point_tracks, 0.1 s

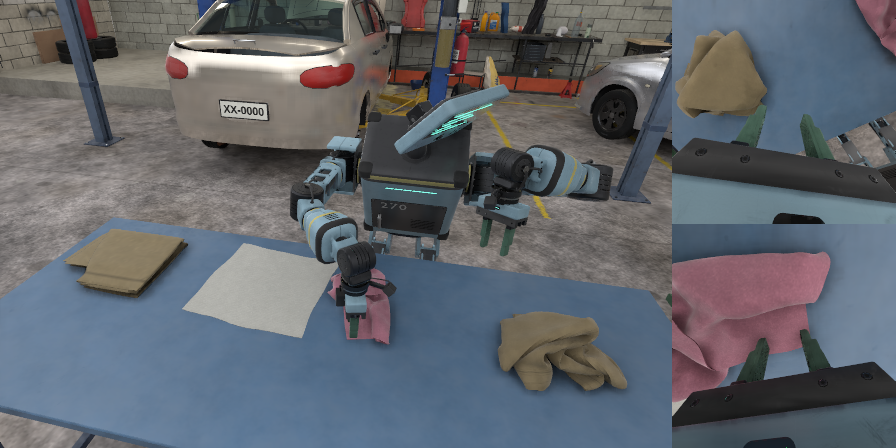R 42 259 1042, -2 86 51, 5 51 -86, 45. L 395 56 1016, -5 93 37, -55 -34 76, 48. Base. Camera 1588, 2 -86 -51
0: (353.6, 287.7, 0.981)
1: (350.5, 315.4, 1.070)
2: (352.7, 333.6, 1.015)
10: (503.0, 199.8, 0.972)
11: (481.8, 240.3, 1.042)
12: (505.0, 250.7, 0.990)
base: (0.000, 0.000, 0.000)

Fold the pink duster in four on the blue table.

0: (353.5, 288.5, 0.984)
1: (350.6, 316.7, 1.070)
2: (352.5, 332.9, 1.021)
10: (503.0, 199.9, 0.971)
11: (481.8, 240.5, 1.042)
12: (505.1, 250.9, 0.990)
